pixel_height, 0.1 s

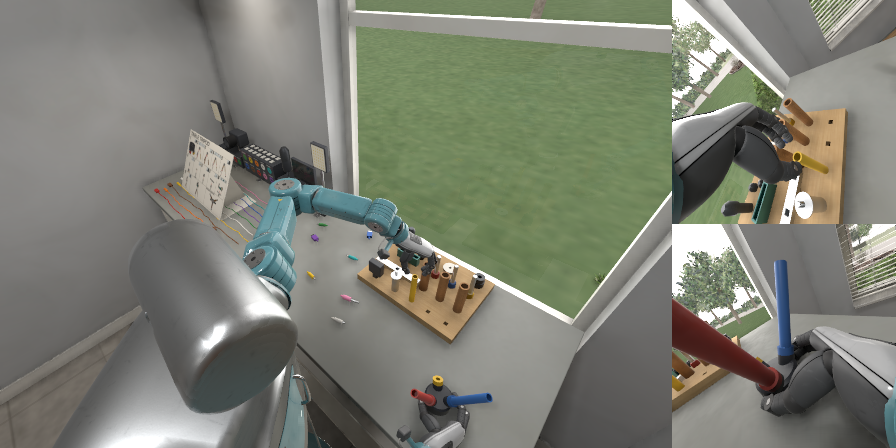R 201 846 306, 6 36 93, 100 0 -6, 60, tips 15 9 124, 24 85 125, 7 83 125. L 185 694 595, 0 100 0, -100 0 0, 32, tips 15 -23 124, 24 -70 125, 7 -71 125. Base. Camera 863, -4 65 76, 100 6 0

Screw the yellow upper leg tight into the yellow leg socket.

R438399017500500500485t501520498i499491500m500490498 L415270166500500500499t500500500i500500500m500500500
